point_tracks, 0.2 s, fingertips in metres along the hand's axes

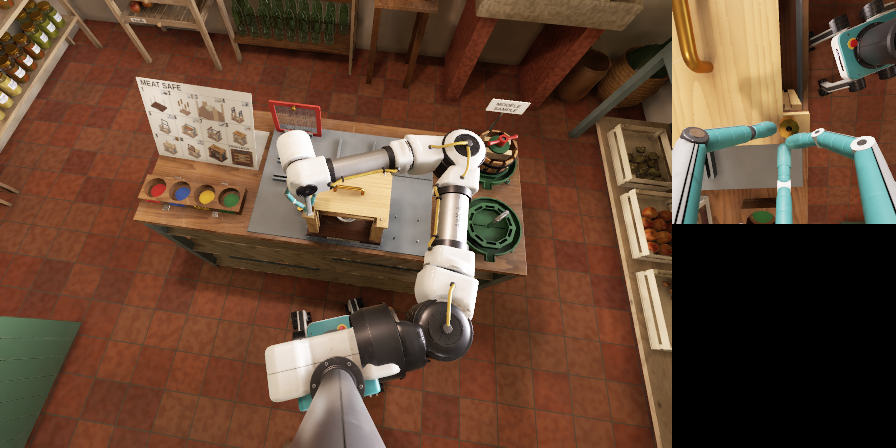R -88 -54 953, 0 37 93, -65 71 -28, 15, tips 0 -16 199, -1 9 194, -14 8 199. Base. Camera 1084, 0 -36 -93
0: (302.9, 187.5, 0.841)
1: (310.4, 201.9, 0.958)
2: (302.9, 209.6, 0.948)
3 thumb: (0.000, -0.016, 0.199)
4 index: (-0.001, 0.009, 0.194)
5 middle: (-0.014, 0.008, 0.199)
base: (0.000, 0.000, 0.000)

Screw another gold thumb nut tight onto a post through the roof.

0: (307.0, 190.9, 0.841)
1: (317.6, 203.3, 0.959)
2: (303.3, 214.6, 0.945)
3 thumb: (0.000, -0.023, 0.199)
4 index: (0.028, 0.016, 0.202)
5 middle: (-0.020, 0.011, 0.199)
